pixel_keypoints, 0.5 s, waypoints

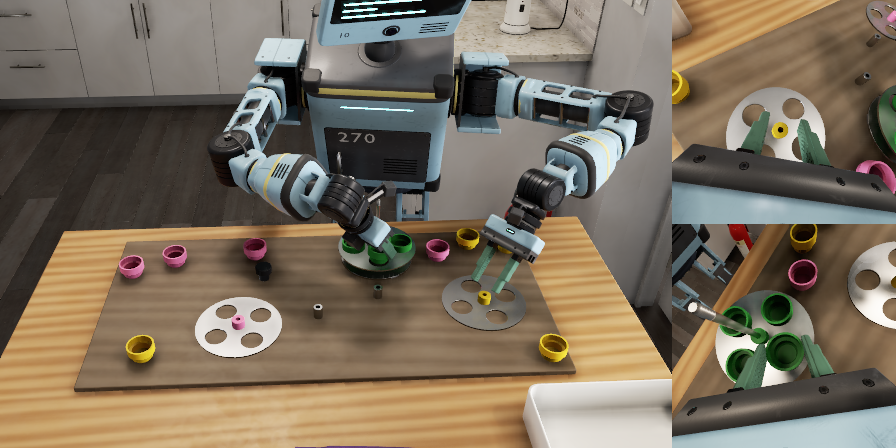R 93 47 1405, 40 45 80, 69 42 -59, 48. L 300 113 1331, -50 87 6, -68 -43 60, 40. Base. Camera 920, -1 -82 -57

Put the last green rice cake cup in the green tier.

R516514504531532504553552507 L680505500 B500500500
